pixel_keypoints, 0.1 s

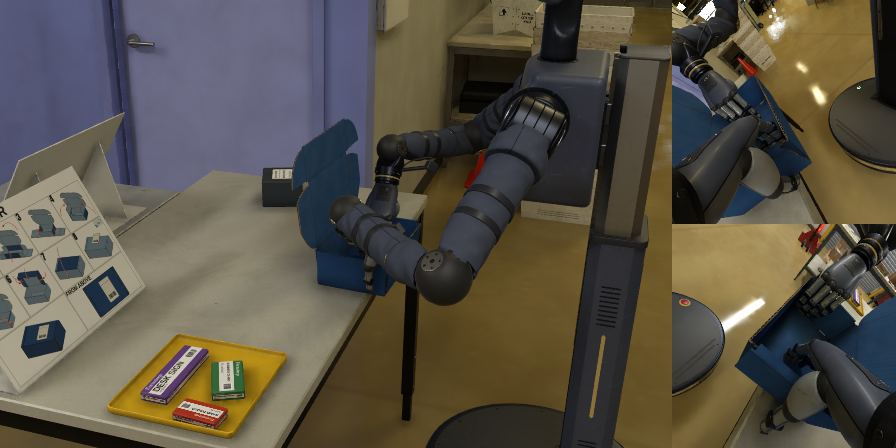R 122 41 1932, 1 88 48, -27 47 -84, 95, tips 15 -8 124, 21 102 125, 4 102 125, -13 102 122, -28 101 104. L 85 119 1730, 1 91 42, -46 38 -80, 43, tips 15 -18 125, 21 -77 125, 4 -76 125, -13 -76 122, -27 -78 109. Base. Camera 1572, 1 -92 -39

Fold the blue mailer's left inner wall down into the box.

R551466502555512502546547507t500500500i500501500m502494503r500500500l500501500 L538507500532590502543574499t500498500i500502500m500502500r500503500l500503500 B500500500
